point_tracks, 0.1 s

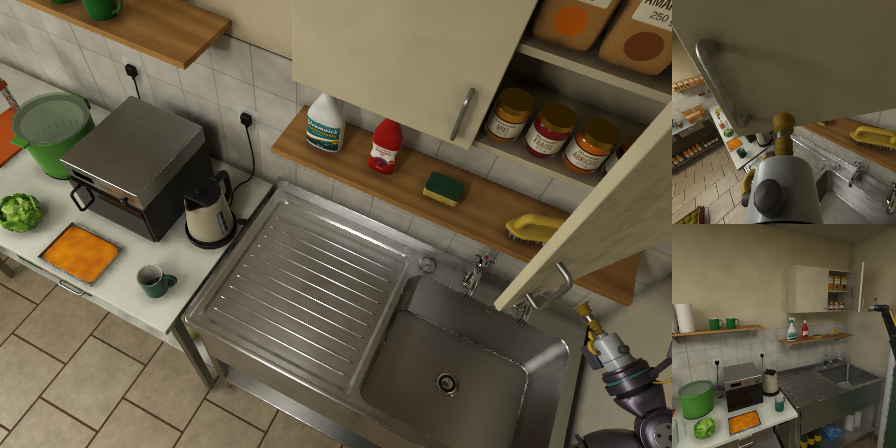R 368 122 713, -39 -83 40, 92 -30 27, 40. Camera 1465, 7 -54 -84
0: (630.6, 380.7, 0.665)
1: (564.3, 310.7, 0.705)
2: (595.2, 297.1, 0.721)

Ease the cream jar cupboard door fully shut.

0: (619.1, 359.4, 0.674)
1: (554.2, 291.4, 0.714)
2: (585.0, 278.4, 0.730)
